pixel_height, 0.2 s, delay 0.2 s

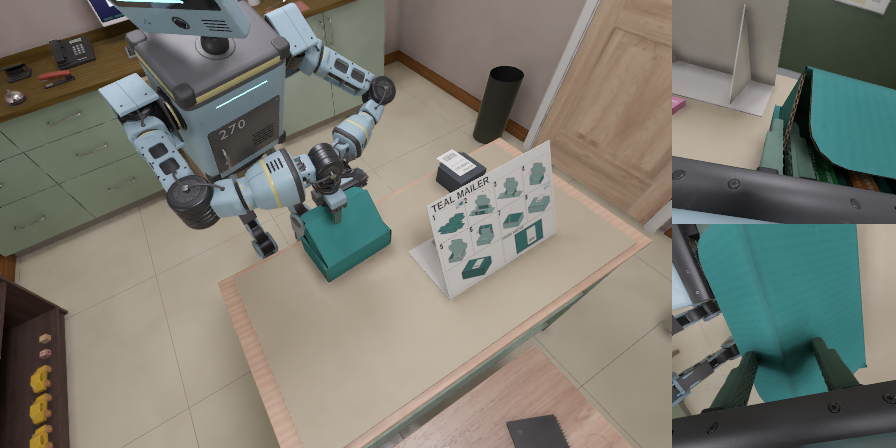R -88 743 611, -5 99 10, 51 12 -85, 62. L 20 803 679, 53 18 -83, -84 -2 -54, 5. Base. Camera 917, -8 79 60, 100 10 0

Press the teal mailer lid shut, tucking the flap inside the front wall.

R330211173498500500497 L364188129510506503526
